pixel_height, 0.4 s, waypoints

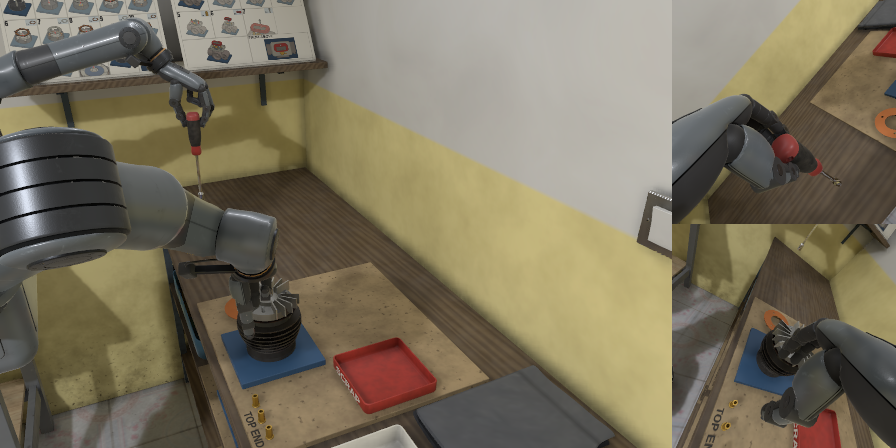R -152 529 765, 0 100 1, -15 -1 99, 64, tips 17 8 124, 27 86 125, 6 91 124, -13 40 67. L -343 338 1291, 0 100 0, -99 0 -12, 20, tips 16 -28 124, 25 -67 125, 6 -61 123, -14 -43 57. Base. Camera 738, -1 43 90, 100 2 0

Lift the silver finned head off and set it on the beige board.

R252285239499532501468t500514500i499485500m500481500r500500500 L193120398500500500485t503486496i499513496m500501500r500500500 B500500500
